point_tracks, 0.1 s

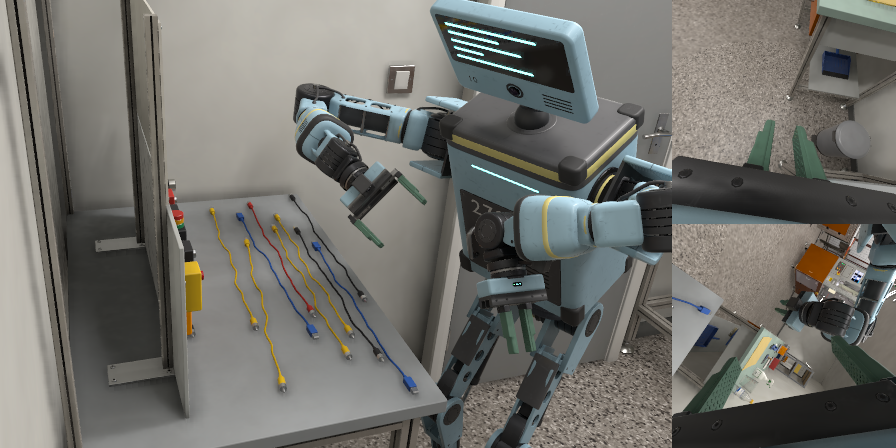R 125 -7 1350, 60 63 -49, 70 -71 -6, 110. L 326 215 1197, 13 97 -20, -96 7 -28, 23. Base. Camera 848, 7 -89 -44
0: (360.7, 182.8, 1.409)
1: (375.1, 242.6, 1.355)
2: (421.3, 196.0, 1.346)
10: (508.2, 277.7, 1.221)
11: (509.6, 346.5, 1.191)
12: (531.2, 343.6, 1.203)
base: (0.000, 0.000, 0.000)

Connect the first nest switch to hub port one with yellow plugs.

0: (367.3, 186.7, 1.419)
1: (380.4, 248.8, 1.379)
2: (428.8, 210.4, 1.401)
10: (508.2, 277.9, 1.221)
11: (509.6, 346.7, 1.191)
12: (531.2, 343.7, 1.203)
